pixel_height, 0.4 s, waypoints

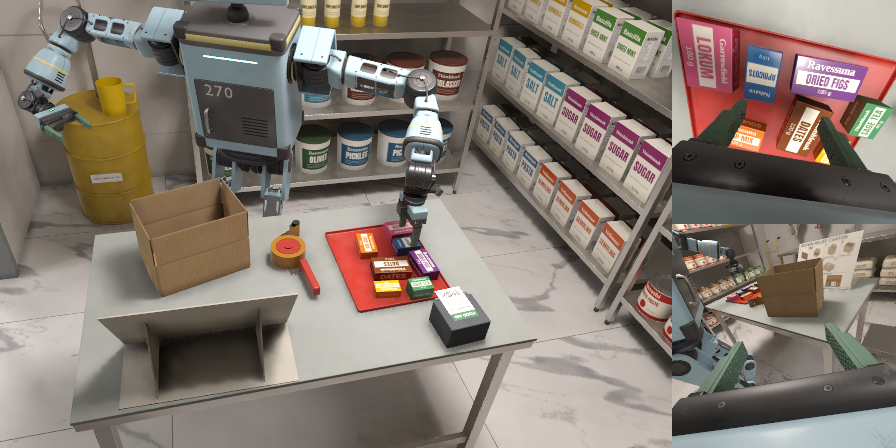R -804 892 1569, 82 17 -55, -56 -1 -83, 96. L 286 1010 1272, 0 100 0, 26 0 -97, 87. Base. Camera 1124, 4 61 79, 100 -6 0

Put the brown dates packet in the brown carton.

R073130232500500500500 L407232114500500500500 B503513443
